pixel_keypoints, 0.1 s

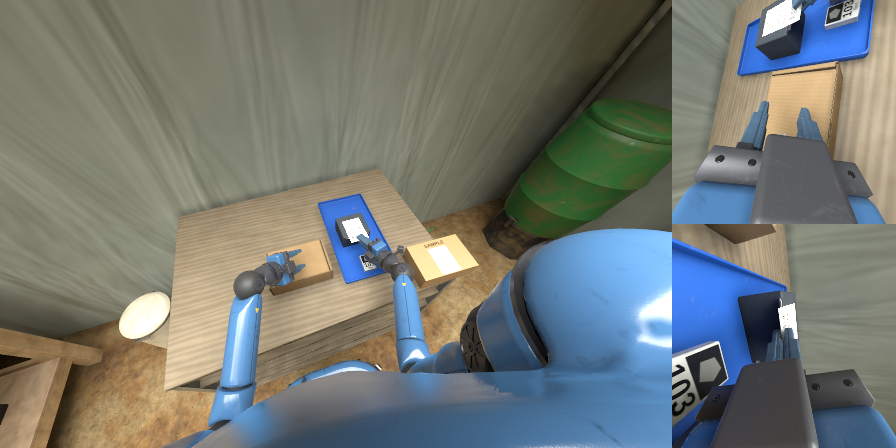R 101 59 902, -54 -48 69, -14 -76 -64, 5. L -131 122 779, 42 -16 89, 25 97 6, 43. Base. Head -17 52. Camera 1631, 0 -62 -79

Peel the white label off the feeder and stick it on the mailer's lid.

R544546500524522496524519504 L439569500464564500459538500 B500500500
